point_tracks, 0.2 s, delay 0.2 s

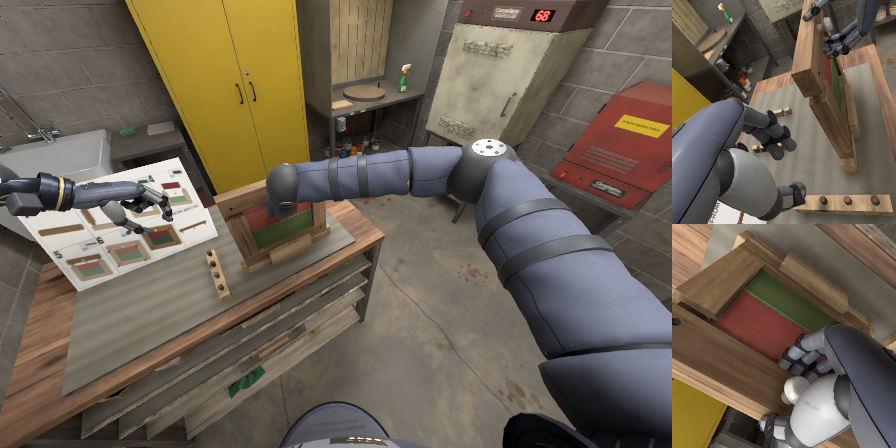R -155 -95 616, -46 -52 72, 9 78 62, 44, tips 15 17 124, 21 76 125, 4 76 125, -13 77 121, -28 85 110. L -407 -2 512, 23 65 73, -54 71 -45, 30, tips 15 -24 125, 24 -70 125, 6 -69 125, -10 -40 66, -21 -39 60. Base. Head -5 46. Camera 671, 0 -69 -72
0: (292.2, 209.1, 0.530)
1: (275.2, 177.5, 0.597)
2: (280.8, 198.1, 0.636)
3: (0.015, 0.017, 0.124)
4: (0.021, 0.076, 0.125)
5: (0.004, 0.076, 0.125)
6: (-0.013, 0.077, 0.121)
7: (-0.028, 0.085, 0.110)
10: (103.7, 180.6, 0.425)
11: (145.3, 229.9, 0.501)
12: (165.2, 214.3, 0.524)
13: (0.015, -0.024, 0.125)
14: (0.024, -0.070, 0.125)
15: (0.006, -0.069, 0.125)
16: (-0.010, -0.040, 0.066)
17: (-0.021, -0.039, 0.060)
base: (0.000, 0.000, 0.000)
head: (-0.086, 0.802)

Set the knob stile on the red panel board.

0: (292.8, 212.7, 0.537)
1: (276.5, 183.5, 0.608)
2: (280.8, 199.0, 0.639)
3: (0.017, 0.059, 0.109)
4: (0.020, 0.052, 0.120)
5: (0.004, 0.063, 0.122)
6: (-0.012, 0.070, 0.120)
10: (103.6, 180.6, 0.424)
11: (145.2, 230.0, 0.500)
12: (165.2, 214.3, 0.523)
13: (0.015, -0.023, 0.124)
base: (0.000, 0.000, -0.001)
head: (-0.085, 0.803)
